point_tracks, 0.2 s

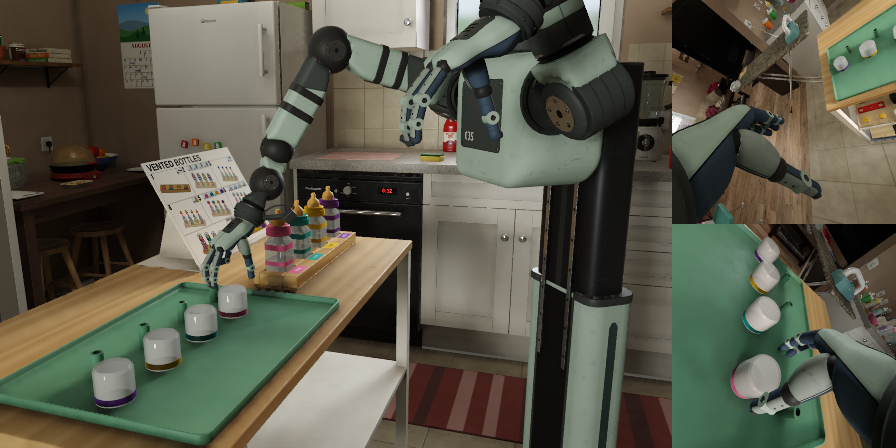R -205 106 1165, 2 97 23, -79 15 -59, 73, tips 13 -4 105, 20 82 105, 5 82 105, -9 34 55. L 122 -95 616, 1 97 23, 96 -7 25, 81, tips 13 10 103, 18 -89 104, 3 -90 105, -11 -90 102. Base. Camera 442, -1 -97 -23
0: (227.4, 217.4, 1.137)
1: (251.6, 271.9, 1.193)
2: (209.3, 281.8, 1.137)
3: (0.013, -0.004, 0.105)
4: (0.020, 0.082, 0.105)
5: (0.005, 0.082, 0.105)
6: (-0.009, 0.034, 0.055)
10: (455.1, 10.2, 0.589)
11: (494.7, 130.0, 0.629)
12: (406.5, 133.3, 0.604)
13: (0.013, 0.010, 0.103)
14: (0.018, -0.089, 0.104)
15: (0.003, -0.090, 0.105)
16: (-0.011, -0.090, 0.102)
base: (0.000, 0.000, 0.000)

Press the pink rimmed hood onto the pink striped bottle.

0: (227.0, 217.6, 1.138)
1: (251.2, 272.2, 1.193)
2: (209.0, 282.0, 1.138)
4: (0.021, 0.083, 0.105)
5: (0.005, 0.083, 0.105)
10: (454.9, 10.3, 0.589)
11: (494.6, 130.0, 0.629)
12: (406.3, 133.4, 0.604)
